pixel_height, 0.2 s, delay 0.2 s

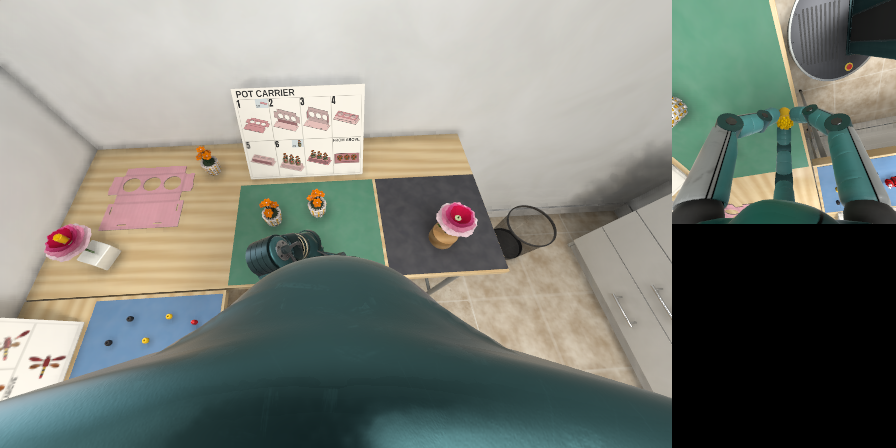R -78 676 215, 0 100 0, -66 0 -75, 14, tips 0 -14 152, 14 8 152, -12 7 152. Base. Camera 778, 0 89 45, 100 0 0

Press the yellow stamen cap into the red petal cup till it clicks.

R342256131500507499486t500520489i476485483m525485482 B500500500
